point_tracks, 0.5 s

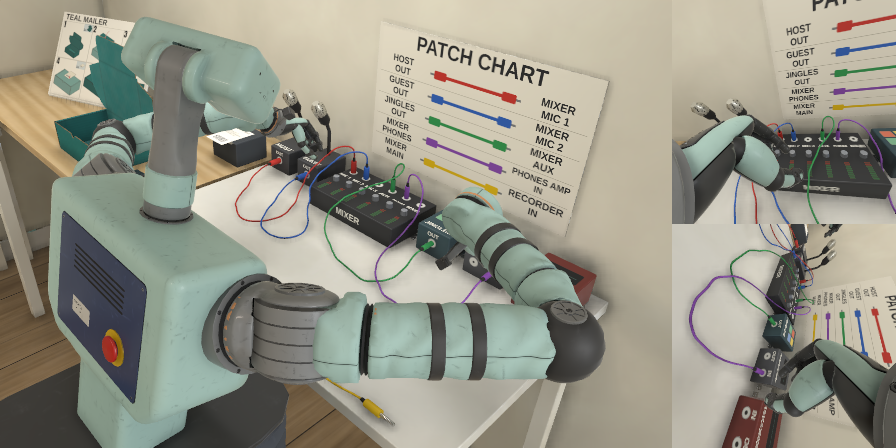R 267 62 1099, 50 67 55, -22 -52 83, 16, tips 12 20 104, 13 59 105, 5 37 62. L -44 -164 1345, 57 75 34, -30 57 -76, 15, tips 13 -20 104, 13 -59 105, 6 -37 62. Base. Camera 1554, 3 -85 -53
0: (453.8, 212.6, 1.032)
1: (483.1, 261.9, 1.084)
2: (475.0, 251.1, 1.113)
3: (0.012, 0.020, 0.104)
4: (0.013, 0.059, 0.105)
5: (0.005, 0.037, 0.062)
10: (283.9, 107.5, 1.305)
11: (313.2, 154.3, 1.332)
12: (318.3, 146.9, 1.359)
13: (0.013, -0.020, 0.104)
14: (0.013, -0.059, 0.105)
15: (0.006, -0.037, 0.062)
base: (0.000, 0.000, 0.000)

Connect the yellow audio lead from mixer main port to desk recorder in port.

0: (460.0, 231.9, 0.990)
1: (491.1, 288.6, 1.026)
2: (487.3, 276.3, 1.057)
3: (0.012, 0.019, 0.104)
10: (271.8, 112.0, 1.287)
11: (286.6, 163.8, 1.335)
12: (293.7, 155.8, 1.360)
13: (0.013, -0.019, 0.104)
